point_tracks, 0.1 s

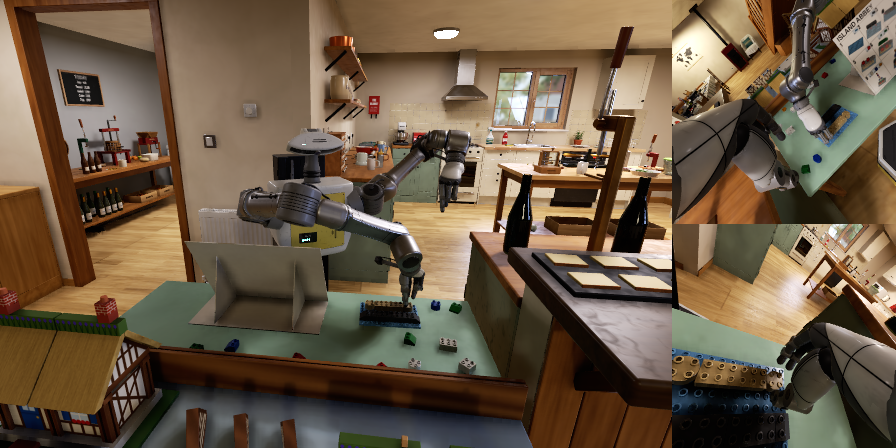R 240 247 1150, 0 95 30, 49 -26 83, 41, tips 14 21 134, 27 79 135, 7 79 135, -11 45 63. L 367 -63 1176, -1 95 31, 37 -28 88, 34, tips 13 -16 134, 16 -85 135, 7 -47 80, -11 -44 71. Base. Camera 637, 0 -95 -30
0: (409.5, 264.0, 1.114)
1: (404.2, 301.2, 1.124)
2: (409.9, 293.1, 1.175)
3: (0.014, 0.021, 0.134)
4: (0.027, 0.079, 0.135)
5: (0.007, 0.079, 0.135)
6: (-0.011, 0.045, 0.063)
10: (446.5, 169.2, 1.139)
11: (443.5, 202.6, 1.200)
12: (442.0, 206.4, 1.152)
13: (0.013, -0.016, 0.134)
14: (0.016, -0.085, 0.135)
15: (0.007, -0.047, 0.080)
16: (-0.011, -0.044, 0.071)
base: (0.000, 0.000, 0.000)

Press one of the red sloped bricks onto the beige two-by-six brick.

0: (402.6, 256.9, 1.085)
1: (396.6, 296.0, 1.091)
2: (404.0, 286.2, 1.153)
3: (0.012, 0.015, 0.134)
4: (0.026, 0.086, 0.135)
5: (0.007, 0.085, 0.135)
6: (-0.011, 0.043, 0.070)
10: (446.5, 169.3, 1.139)
11: (443.5, 202.7, 1.200)
12: (442.0, 206.4, 1.152)
14: (0.016, -0.086, 0.135)
16: (-0.011, -0.044, 0.070)
